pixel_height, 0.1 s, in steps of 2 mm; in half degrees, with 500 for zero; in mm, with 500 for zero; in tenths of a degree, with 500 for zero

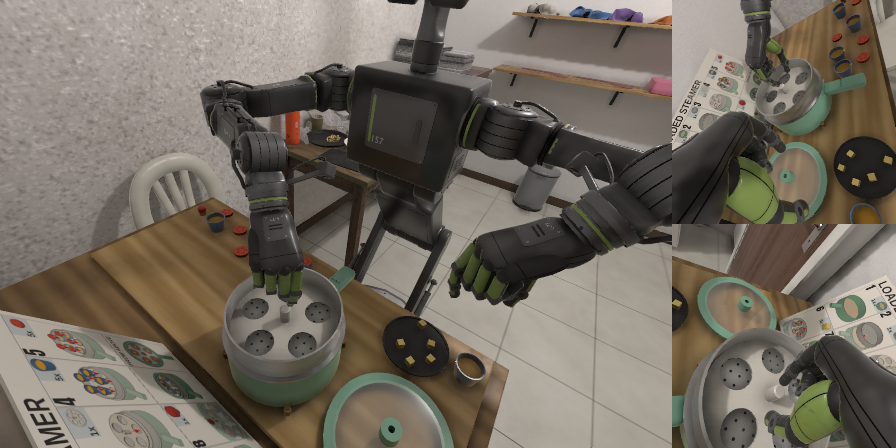R -51 394 348, 0 100 -1, 33 0 -94, 18, tips 15 23 124, 15 70 126, 6 44 74, -10 40 66, -21 40 59. L 227 310 283, -1 100 -1, 99 1 -12, 39, tips 15 -10 124, 15 -84 125, 6 -43 74, -10 -40 66, -21 -39 59. Base. Camera 1378, 5 59 81, 100 -8 0

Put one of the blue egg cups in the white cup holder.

R292264496500490500508t500495500i500505500m500500500r500500500l500500500 L482292534500500500499t500499500i500500500m500500500r500500500l500500499 B500500500
